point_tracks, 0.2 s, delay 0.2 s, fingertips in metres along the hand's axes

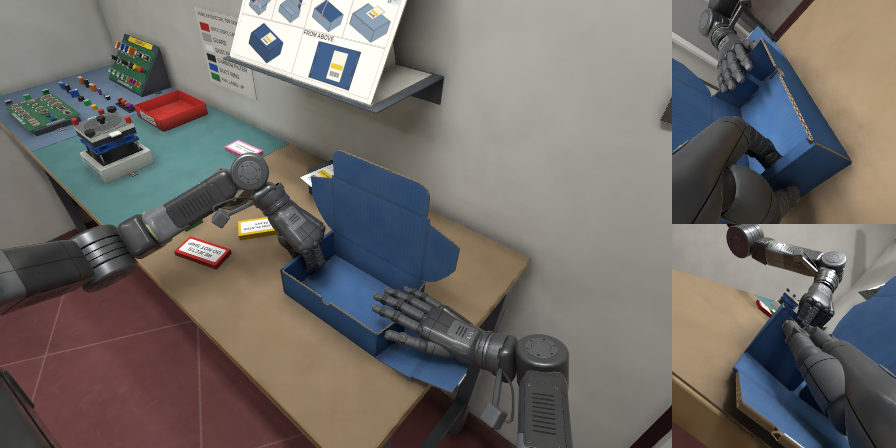R 134 219 746, -41 41 82, -70 -72 1, 30, tips 56 104 74, 26 143 97, 4 153 102, -18 145 98, -41 122 86. L -62 84 849, 13 68 72, -77 -38 51, 3, tips 16 -38 122, 18 -55 123, 7 -56 122, -10 -43 54, -22 -41 51. Base. Camera 643, -3 -77 -64
0: (452.1, 331.5, 0.649)
1: (419.2, 354.6, 0.746)
2: (399.9, 334.8, 0.747)
3 thumb: (0.056, 0.104, 0.074)
4 index: (0.026, 0.143, 0.097)
5 middle: (0.004, 0.153, 0.102)
6 ring: (-0.018, 0.145, 0.098)
7 little: (-0.041, 0.122, 0.086)
10: (292.7, 224.4, 0.762)
11: (300.7, 261.8, 0.854)
12: (308.9, 266.7, 0.843)
13 thumb: (0.016, -0.038, 0.122)
14 index: (0.018, -0.055, 0.123)
15 middle: (0.007, -0.056, 0.122)
16 ring: (-0.010, -0.043, 0.054)
17 little: (-0.022, -0.041, 0.051)
base: (0.000, 0.000, 0.000)

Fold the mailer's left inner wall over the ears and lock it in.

0: (452.3, 330.8, 0.652)
1: (419.5, 353.8, 0.750)
2: (400.3, 334.1, 0.750)
3 thumb: (0.055, 0.104, 0.075)
4 index: (0.027, 0.143, 0.097)
6 ring: (-0.018, 0.145, 0.097)
7 little: (-0.039, 0.115, 0.093)
10: (295.0, 225.0, 0.765)
11: (302.0, 262.0, 0.858)
12: (309.4, 266.5, 0.848)
13 thumb: (0.022, -0.074, 0.101)
14 index: (0.019, -0.038, 0.115)
15 middle: (0.005, -0.040, 0.114)
16 ring: (-0.010, -0.043, 0.056)
17 little: (-0.022, -0.042, 0.051)
